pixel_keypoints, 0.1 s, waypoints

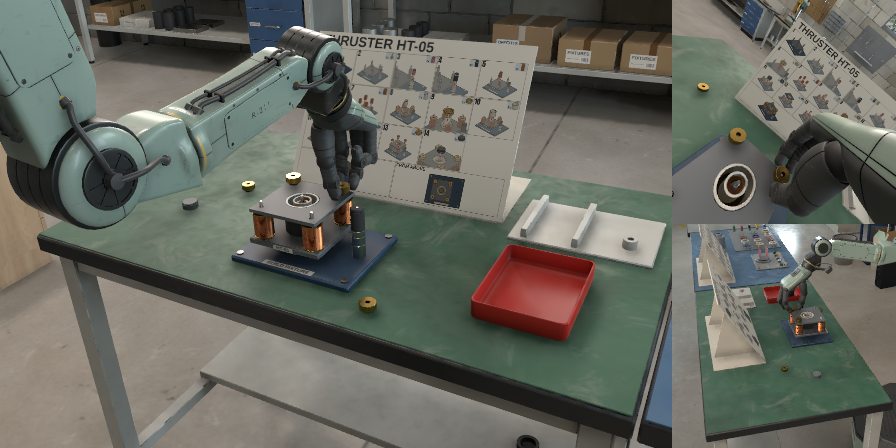R 7 -63 1082, 5 88 47, 39 -45 80, 24, tips 20 36 148, 30 79 150, 8 79 150, -13 48 79. Base. Camera 565, -5 -88 -47

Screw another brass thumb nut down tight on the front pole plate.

R500329499504449494505428505t499492501i501502500m500502500r500500501 B500500500
